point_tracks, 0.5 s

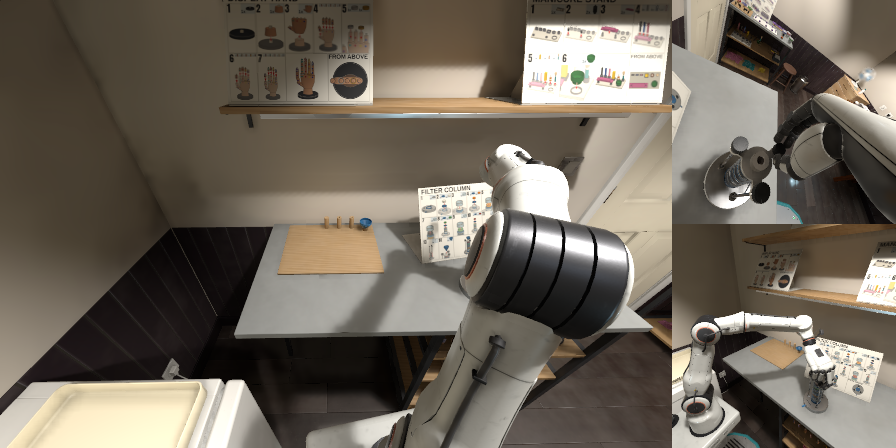R 542 87 649, 4 83 56, 94 15 -29, 20, tips 19 46 176, 35 86 178, 9 88 178, -15 61 79, -31 59 72. Base. Camera 1553, 0 -82 -57
0: (541.7, 218.3, 0.582)
1: (514.0, 251.7, 0.655)
2: (530.2, 254.3, 0.643)
3: (0.019, 0.046, 0.176)
4: (0.035, 0.086, 0.178)
5: (0.009, 0.088, 0.178)
6: (-0.015, 0.061, 0.079)
7: (-0.031, 0.059, 0.072)
base: (0.000, 0.000, 0.000)

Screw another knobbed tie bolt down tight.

0: (546.3, 210.7, 0.569)
1: (515.1, 245.3, 0.644)
2: (536.7, 248.6, 0.629)
3: (0.021, 0.040, 0.176)
4: (0.034, 0.094, 0.178)
5: (0.009, 0.093, 0.178)
6: (-0.015, 0.057, 0.090)
7: (-0.030, 0.057, 0.080)
